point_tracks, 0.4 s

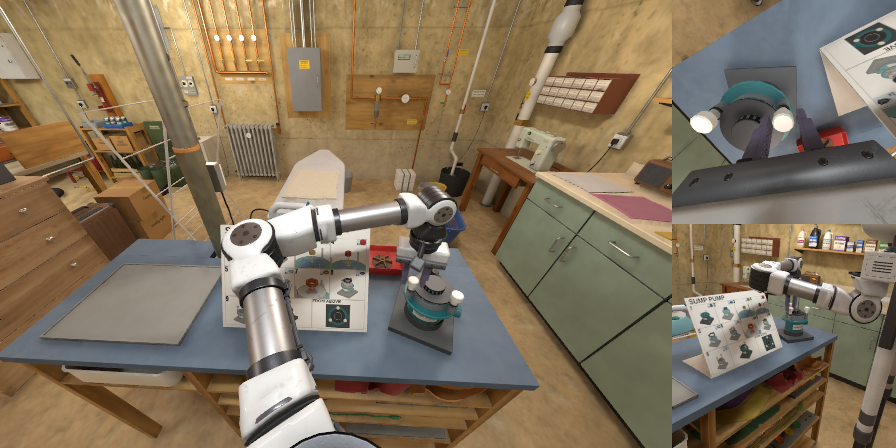R 201 146 584, 0 82 57, -97 -14 20, 35. Base. Camera 629, 0 -82 -57
0: (422.4, 243.8, 0.515)
1: (423.3, 281.1, 0.578)
2: (401.5, 277.1, 0.589)
base: (0.000, 0.000, 0.000)

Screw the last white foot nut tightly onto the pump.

0: (422.4, 243.7, 0.515)
1: (418.2, 273.9, 0.598)
2: (406.1, 284.6, 0.569)
